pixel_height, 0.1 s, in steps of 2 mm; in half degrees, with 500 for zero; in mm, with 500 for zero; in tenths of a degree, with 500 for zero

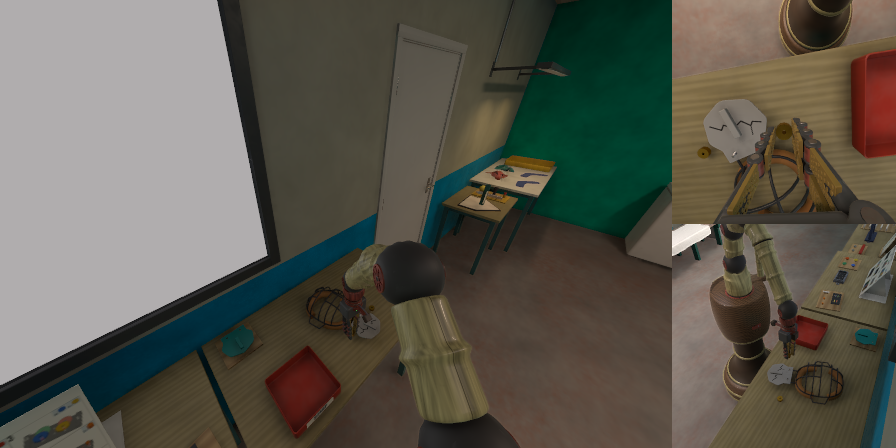R 65 835 558, 1 100 0, -81 0 -59, 25. Base. Camera 1770, 0 51 86, 100 0 0

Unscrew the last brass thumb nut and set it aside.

R349339455499481500495 B500500500
